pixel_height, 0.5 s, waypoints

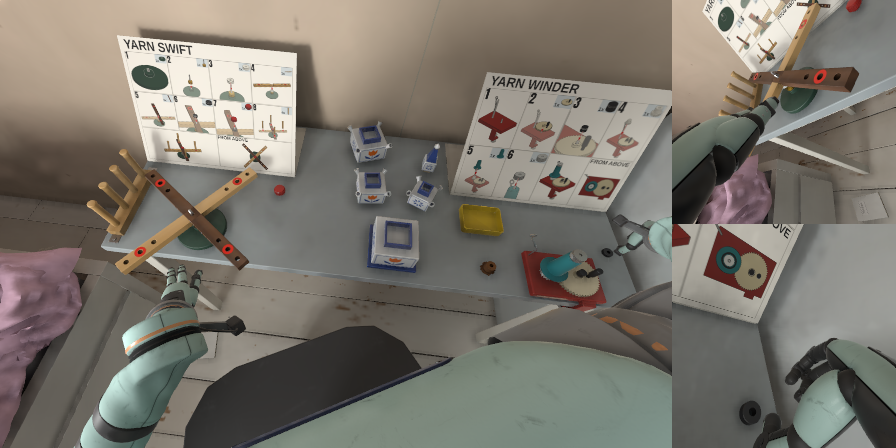R 698 620 305, 2 100 1, 80 -2 59, 21, tips 14 16 90, 14 63 91, 5 36 62. L -244 557 128, -13 99 -7, 49 0 -87, 23, tips 47 -87 63, 23 -120 82, 4 -126 89. Base. Camera 672, 3 87 49, 100 -3 0

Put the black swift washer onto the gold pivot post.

R605253000502500498501t500500500i500499500m500500500 L190310114500500500501t500500500i500499499m500497496 B500500500
